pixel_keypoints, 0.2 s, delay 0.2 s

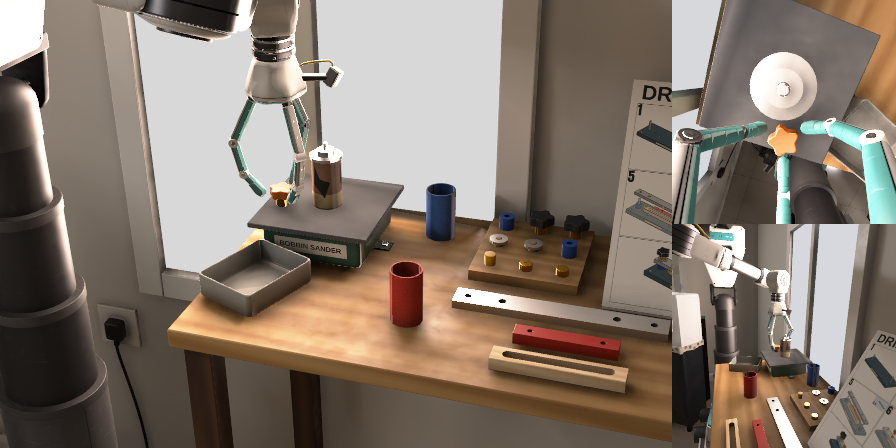R -78 -52 1565, 3 88 47, -51 42 -75, 46, tips 0 -29 199, 26 15 200, -26 14 199. Camera 777, -3 -88 -47

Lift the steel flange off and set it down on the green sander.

R440276483455383481435405486t500506500i493496500m506497500
